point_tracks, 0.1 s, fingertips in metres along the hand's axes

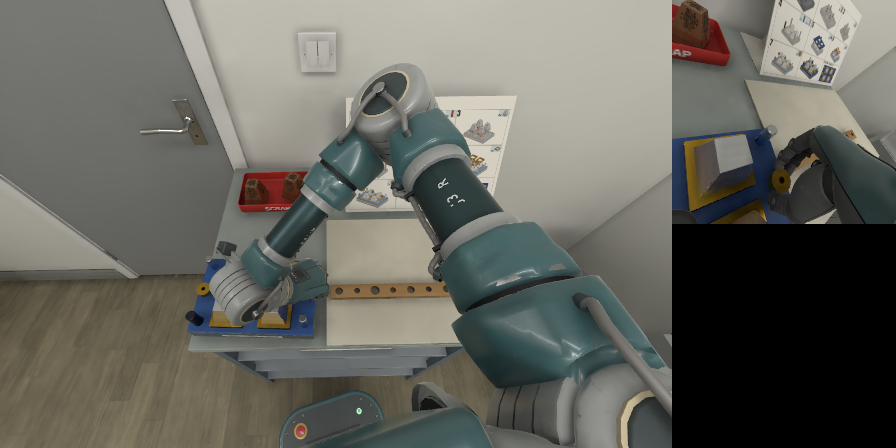R -66 145 611, 1 57 82, 75 -54 38, 24, tips 15 26 125, 24 64 126, 6 65 126, -10 41 66, -21 39 60. Base. Head -16 55. Camera 649, 0 -57 -82
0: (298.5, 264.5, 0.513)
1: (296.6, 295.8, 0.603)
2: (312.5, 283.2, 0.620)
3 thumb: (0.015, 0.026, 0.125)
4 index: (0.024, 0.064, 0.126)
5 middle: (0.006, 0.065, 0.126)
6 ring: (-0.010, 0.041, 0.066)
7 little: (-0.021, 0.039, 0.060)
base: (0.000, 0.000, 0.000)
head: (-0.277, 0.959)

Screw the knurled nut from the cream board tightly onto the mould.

0: (298.4, 264.4, 0.514)
1: (298.8, 291.9, 0.609)
2: (310.0, 287.0, 0.615)
3 thumb: (0.017, 0.052, 0.116)
4 index: (0.022, 0.051, 0.121)
5 middle: (0.005, 0.053, 0.121)
6 ring: (-0.010, 0.041, 0.063)
7 little: (-0.020, 0.039, 0.056)
base: (0.000, 0.000, 0.001)
